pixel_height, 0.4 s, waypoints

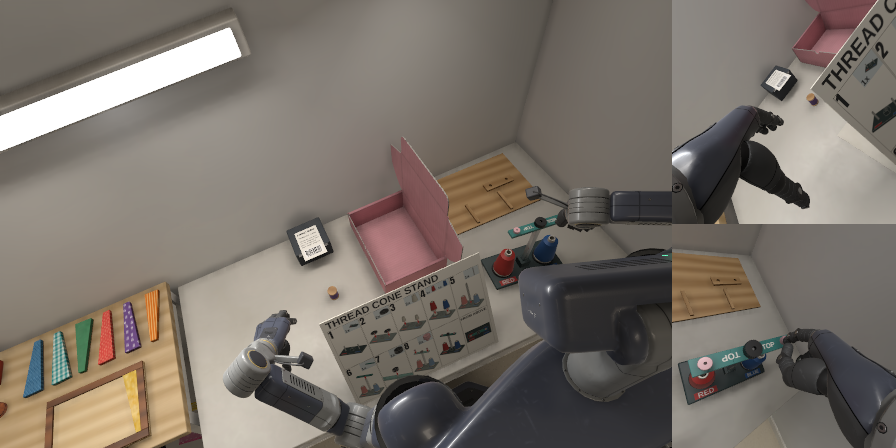R 399 902 519, -7 99 -12, 57 14 81, 0, tips 33 78 94, 29 111 121, 5 40 64, -10 37 59, -22 37 55. L -280 933 294, 0 100 0, -1 0 -100, 96, tips 15 12 123, 21 -106 124, 4 -106 125, -13 -107 122, -28 -104 102. Base. Camera 1151, -15 82 55, 98 18 0

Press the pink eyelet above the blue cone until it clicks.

R564233243500500500500t500500500i500498501m500500500r500500500l500500500 L289343218500500500500 B500500500
